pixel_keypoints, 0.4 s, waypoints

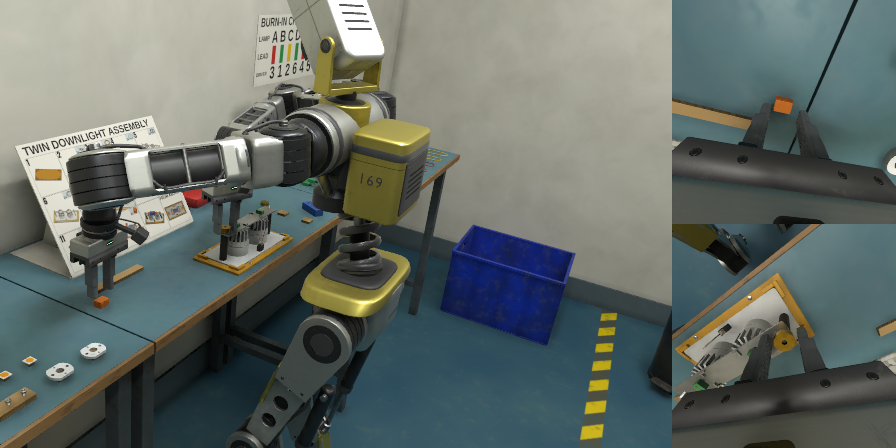R -261 7 1499, -13 92 38, -70 19 -68, 34. L -475 128 1283, -13 91 39, -38 31 -87, 34. Base. Camera 713, 13 -91 -38

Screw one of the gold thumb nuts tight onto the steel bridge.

R392430500390500494388505506 L265512500256601500275585500 B500500500
